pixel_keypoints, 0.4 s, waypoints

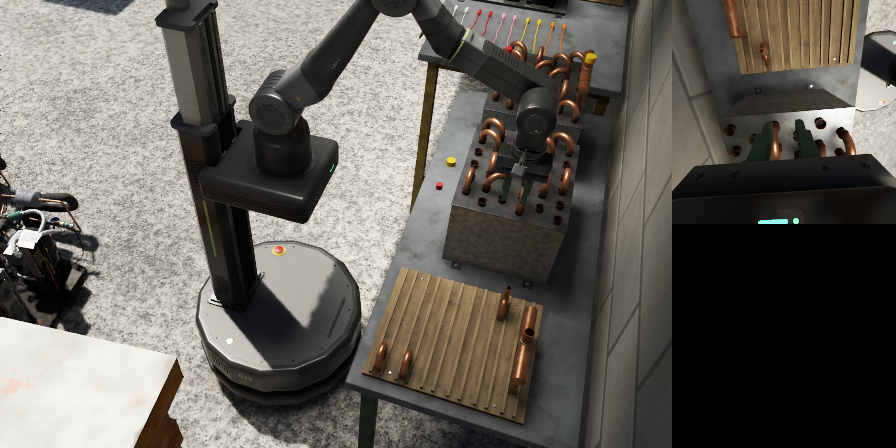R 395 -63 1405, 0 68 73, -94 -25 23, 30. Base. Camera 1254, 0 -68 -73

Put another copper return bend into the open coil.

R649468464650531466627522466 B500500500
